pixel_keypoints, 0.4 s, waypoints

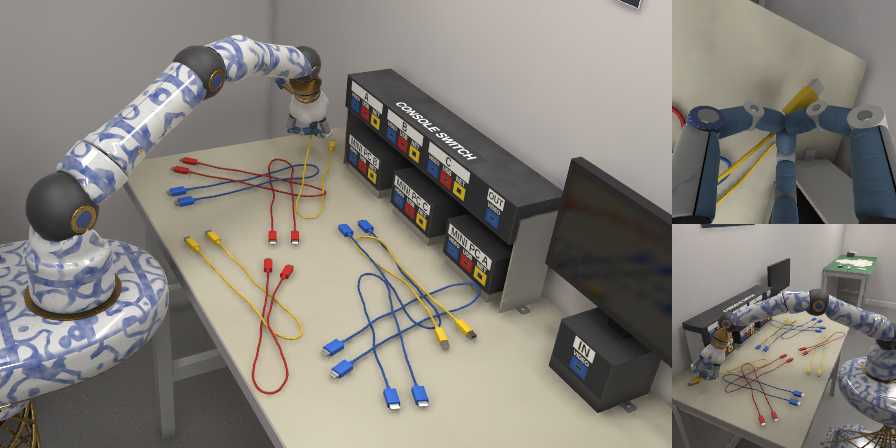R -56 -218 1935, 5 47 88, 95 -28 10, 2, tips 0 -8 132, 8 5 129, -7 6 133. Base. Camera 909, 7 -84 -53

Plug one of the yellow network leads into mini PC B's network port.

R464308476467356477474355476t500505497i500500500m506495496 B500500500
